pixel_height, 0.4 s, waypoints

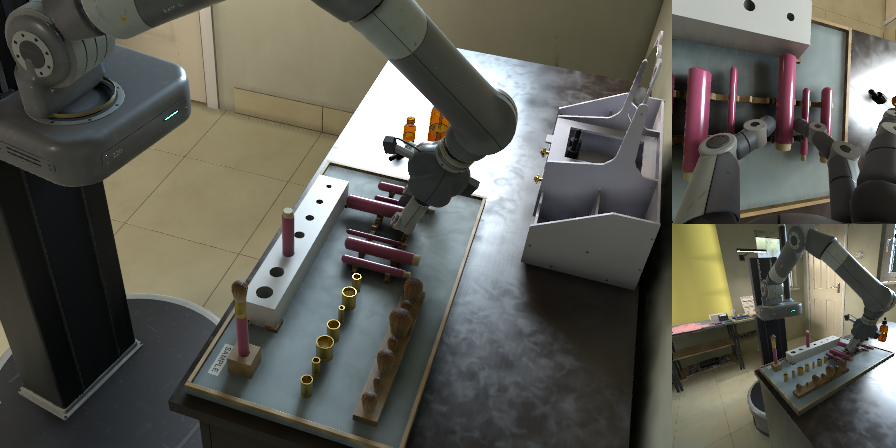R 144 821 1027, -33 88 34, 32 -24 92, 22, tips 0 -23 176, 30 125 157, 0 22 179, -30 125 157. Base. Camera 865, 2 64 77, 100 -3 0

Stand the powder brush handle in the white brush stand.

R402207047500500500481t500532483i500488509m500452471r500488509 B500500500
